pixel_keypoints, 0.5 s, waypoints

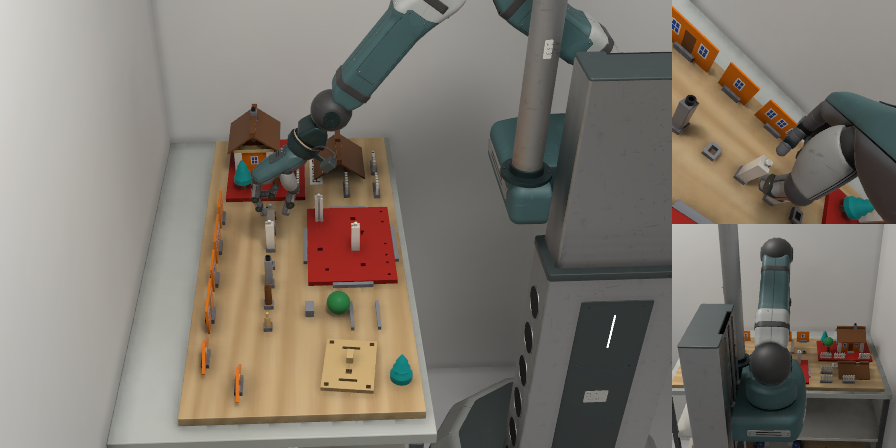R -119 -28 1729, 1 80 60, -100 3 -2, 15, tips 15 26 124, 15 68 126, 6 44 74. Base. Camera 1118, -1 -81 -59

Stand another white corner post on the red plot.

R430424514443500513422500513t500500500i500500500m500500500 B500500500
